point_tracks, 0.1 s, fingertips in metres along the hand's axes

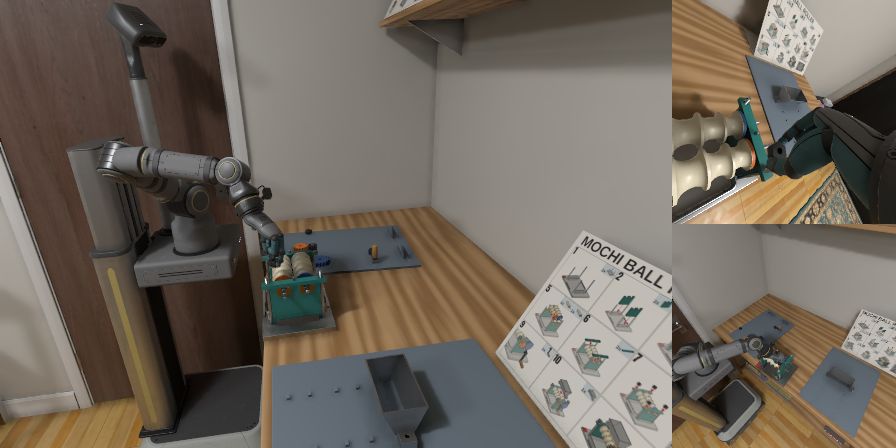R -140 82 889, 5 93 37, 68 24 -69, 12, tips 13 22 104, 13 55 105, 5 38 52. Base. Camera 1391, -5 -93 -37
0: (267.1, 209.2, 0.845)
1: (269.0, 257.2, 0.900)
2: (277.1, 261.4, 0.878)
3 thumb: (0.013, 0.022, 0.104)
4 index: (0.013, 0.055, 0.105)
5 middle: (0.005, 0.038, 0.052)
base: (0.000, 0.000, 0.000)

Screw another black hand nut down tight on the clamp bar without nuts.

0: (257.1, 216.5, 0.835)
1: (261.4, 265.3, 0.886)
2: (266.0, 268.2, 0.872)
3 thumb: (0.014, 0.036, 0.101)
4 index: (0.015, 0.043, 0.101)
